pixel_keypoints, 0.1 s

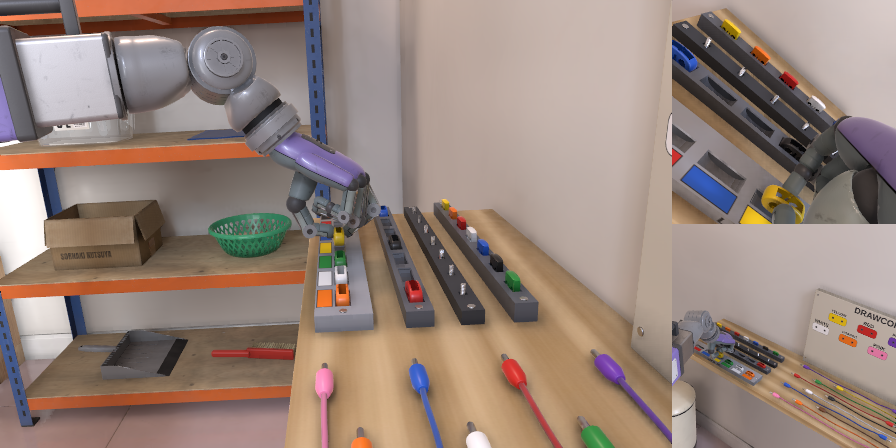R 1 21 612, 5 96 27, 100 -5 0, 0, tips 18 38 103, 18 61 104, 7 33 74, -8 29 68, -17 31 60. Base. Camera 212, -5 -96 -28

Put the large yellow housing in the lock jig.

R496383505492535505509534505t500502499i500498499m500500501r500500498l501500501 B500500500
